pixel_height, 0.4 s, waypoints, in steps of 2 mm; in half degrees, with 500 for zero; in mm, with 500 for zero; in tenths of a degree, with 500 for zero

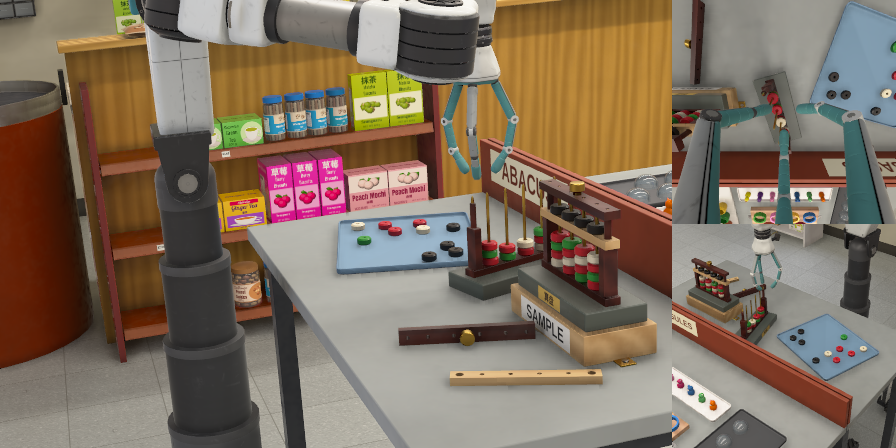R 204 420 1730, 0 100 0, 26 0 97, 42, tips 0 -27 199, 24 14 200, -24 14 199. Base. Camera 1468, -2 28 96, 100 8 0

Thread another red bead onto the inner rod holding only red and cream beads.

R451164513500511500500t500500500i500500500m500500500 B500500500
